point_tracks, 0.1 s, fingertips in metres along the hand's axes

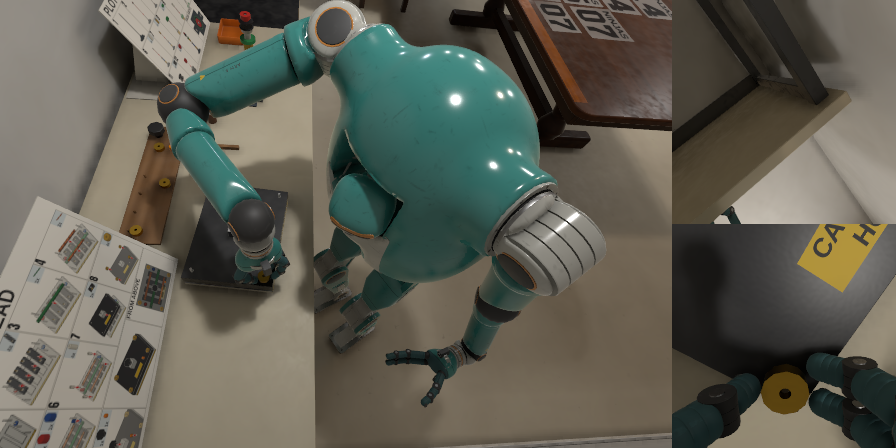R -161 112 746, -11 50 86, 86 -38 33, 26, tips 0 -22 145, 12 21 146, -12 22 146. L 185 401 879, -90 20 -40, 44 36 -82, 126, tips 0 75 145, 12 -74 147, -12 -74 147. Base. Camera 1544, 12 -49 -86
0: (257.2, 250.5, 0.643)
1: (252.2, 278.4, 0.738)
2: (271.8, 269.2, 0.754)
3 thumb: (0.000, -0.022, 0.145)
4 index: (0.012, 0.021, 0.146)
5 middle: (-0.012, 0.022, 0.146)
10: (442.0, 360.9, 0.926)
11: (424.9, 399.6, 0.819)
12: (390.2, 357.9, 0.939)
13 thumb: (0.000, 0.075, 0.145)
14 index: (0.012, -0.074, 0.147)
15 middle: (-0.012, -0.074, 0.147)
base: (0.000, 0.000, 0.000)

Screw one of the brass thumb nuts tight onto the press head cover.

0: (256.3, 251.5, 0.641)
1: (254.8, 283.0, 0.734)
2: (268.6, 265.6, 0.757)
3 thumb: (0.000, -0.023, 0.145)
4 index: (0.012, 0.022, 0.146)
5 middle: (-0.012, 0.023, 0.146)
10: (442.0, 360.9, 0.927)
11: (425.0, 399.6, 0.819)
12: (390.2, 357.9, 0.939)
